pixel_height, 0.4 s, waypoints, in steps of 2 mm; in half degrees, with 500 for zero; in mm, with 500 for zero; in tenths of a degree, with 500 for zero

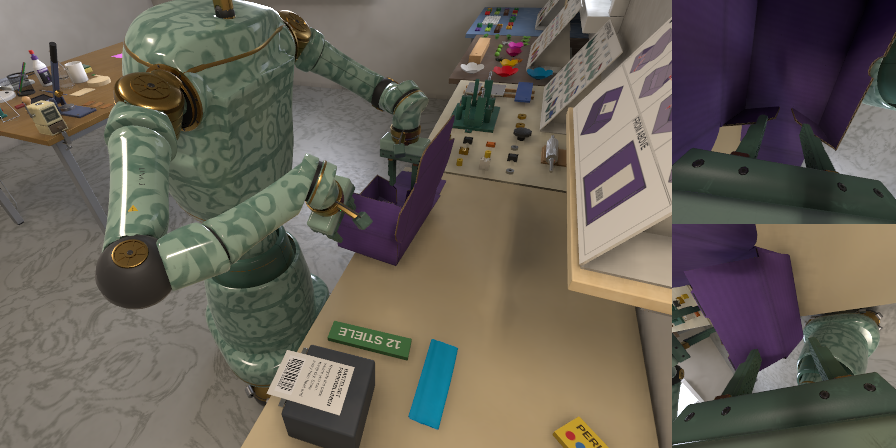R -17 513 642, 21 83 51, -42 55 -72, 66. L 136 541 825, 0 100 -1, -87 1 50, 46. Base. Camera 1360, -4 63 78, 100 7 0

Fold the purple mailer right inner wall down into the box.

R350223406485496519497 L402184406501500500502
